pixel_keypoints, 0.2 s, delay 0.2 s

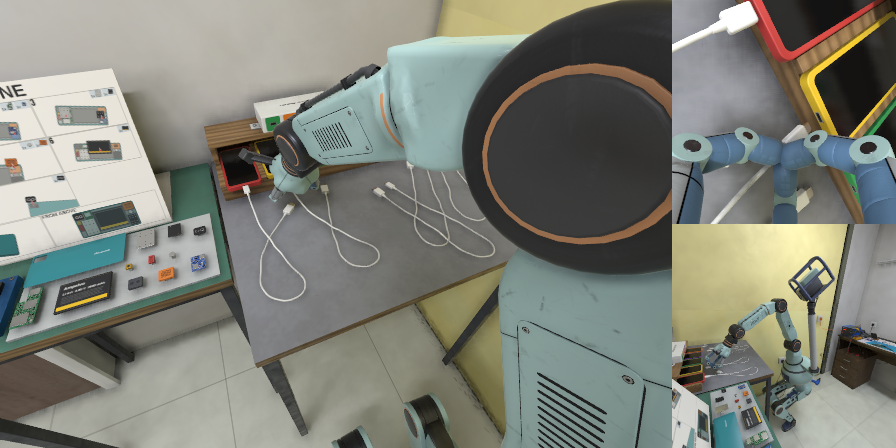R -106 -89 665, -26 14 95, 61 -74 28, 0, tips 0 -9 132, 4 3 131, -8 6 132. Base. Head -22 47. Camera 466, 0 -68 -73

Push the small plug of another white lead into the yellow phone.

R460415504449443503455434503t500506496i493496495m508494494
